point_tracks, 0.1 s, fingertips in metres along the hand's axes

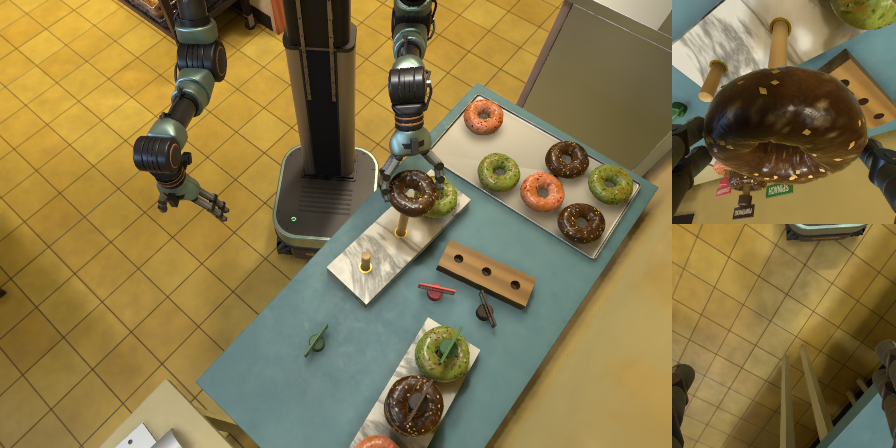R -339 -33 1145, 3 43 90, 99 8 -7, 126, tips 0 -75 146, 12 74 147, -12 74 147. L 172 -80 1087, 12 85 52, 98 -18 5, 107, tips 0 63 146, 12 -61 147, -12 -61 147. Base. Camera 1190, -3 -44 -90
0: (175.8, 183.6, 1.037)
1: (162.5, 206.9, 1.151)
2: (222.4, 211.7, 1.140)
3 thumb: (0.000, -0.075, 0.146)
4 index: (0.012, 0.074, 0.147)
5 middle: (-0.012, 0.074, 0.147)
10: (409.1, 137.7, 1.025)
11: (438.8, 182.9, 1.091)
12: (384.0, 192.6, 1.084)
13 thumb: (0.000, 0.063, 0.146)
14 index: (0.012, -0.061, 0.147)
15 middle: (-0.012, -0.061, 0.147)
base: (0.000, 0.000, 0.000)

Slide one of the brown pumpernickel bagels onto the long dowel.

0: (175.9, 183.6, 1.037)
1: (162.6, 206.9, 1.151)
2: (222.5, 211.7, 1.140)
10: (406.3, 140.7, 1.022)
11: (431.8, 187.8, 1.086)
12: (382.5, 194.0, 1.083)
13 thumb: (0.000, 0.059, 0.147)
14 index: (0.012, -0.060, 0.148)
15 middle: (-0.012, -0.057, 0.148)
